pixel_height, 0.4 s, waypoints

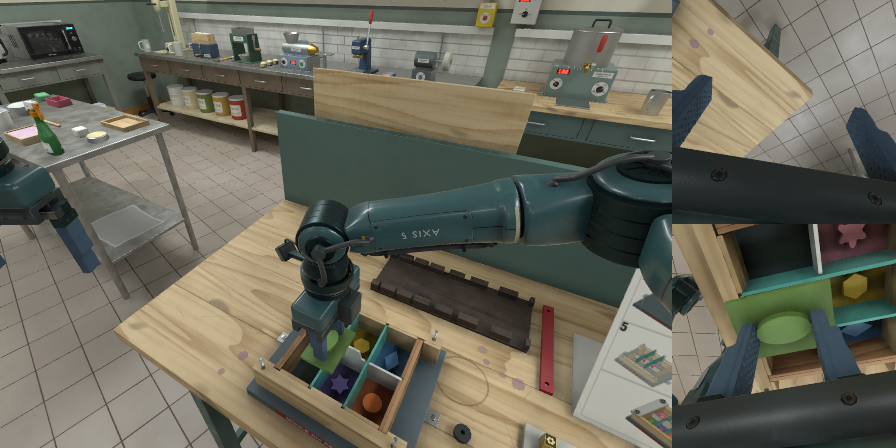R -10 445 308, 1 100 -1, 49 1 87, 43. L -371 279 304, 0 100 1, -100 0 0, 110. Base. Head 0 36. Camera 594, 0 59 81, 100 0 0

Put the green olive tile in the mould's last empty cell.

R307345107501498501490 L038260317499500500500 B500500500
